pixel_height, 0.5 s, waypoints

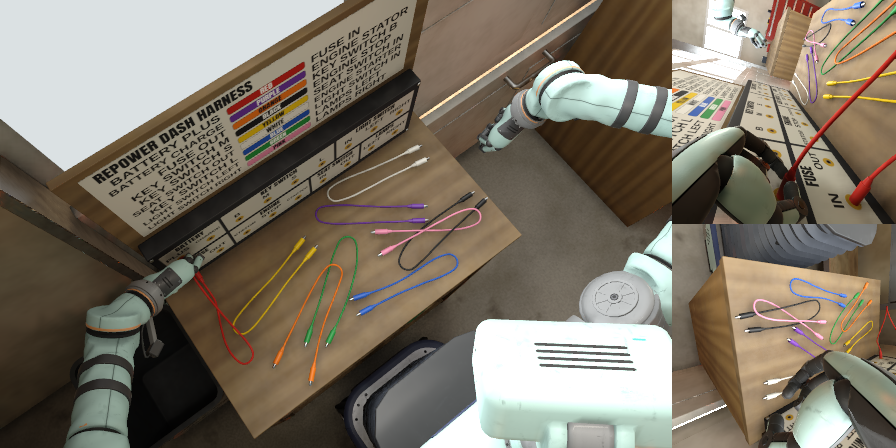R 292 908 490, -9 77 64, -54 50 -68, 11, tips 14 23 90, 15 56 91, 5 37 62. L -281 953 229, -13 87 48, -78 21 -59, 2, tips 17 -29 90, 15 -50 93, 6 -37 52. Base. Camera 1075, 0 95 31, 100 0 0

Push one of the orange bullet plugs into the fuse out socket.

R489125167500500500499t500500500i500500500m500500501 L191281147500487504509t498506500i499494499m500502506 B500500500
